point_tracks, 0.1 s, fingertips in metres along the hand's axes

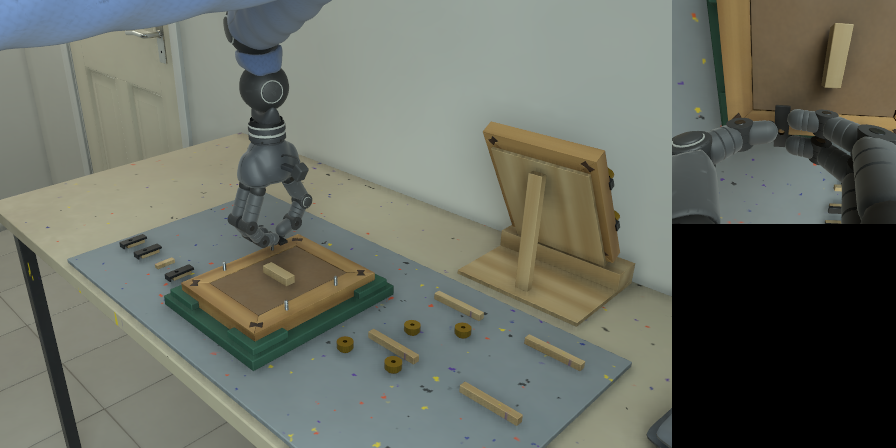R -107 23 1167, 2 90 44, -74 31 -60, 9, tips 0 -18 159, 15 13 160, -15 13 161. Base. Camera 614, -1 -90 -44
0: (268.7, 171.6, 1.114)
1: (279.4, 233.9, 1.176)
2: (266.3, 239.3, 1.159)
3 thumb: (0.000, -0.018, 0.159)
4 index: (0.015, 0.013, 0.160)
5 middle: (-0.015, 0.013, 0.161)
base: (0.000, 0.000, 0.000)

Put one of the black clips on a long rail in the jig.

0: (268.9, 173.1, 1.115)
1: (277.0, 235.9, 1.175)
2: (267.9, 239.6, 1.163)
3 thumb: (0.000, -0.013, 0.156)
4 index: (0.015, 0.010, 0.159)
5 middle: (-0.015, 0.007, 0.158)
